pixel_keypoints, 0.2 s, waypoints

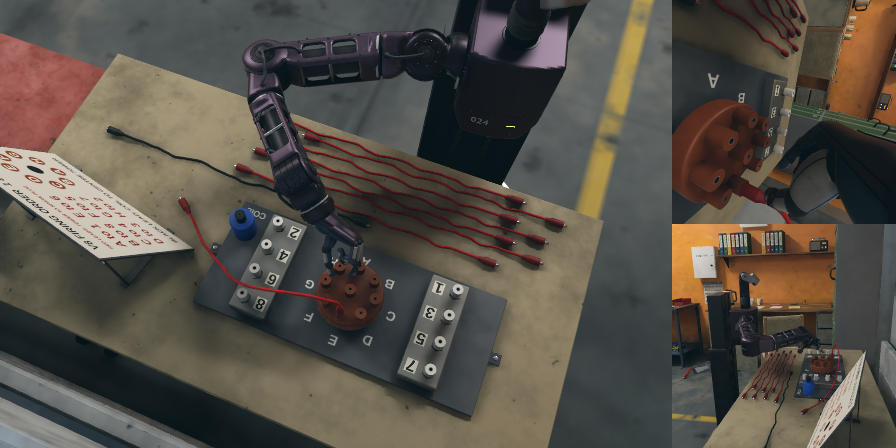R 11 89 1100, -8 97 22, 100 7 5, 13, tips 12 22 104, 12 58 106, 5 37 62, -9 34 55, -18 32 50. Base. Camera 1178, -1 -41 -91

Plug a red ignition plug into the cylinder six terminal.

R511467480498562481513563481t500500500i500500500m501499499r500500499l500500499 B500500500
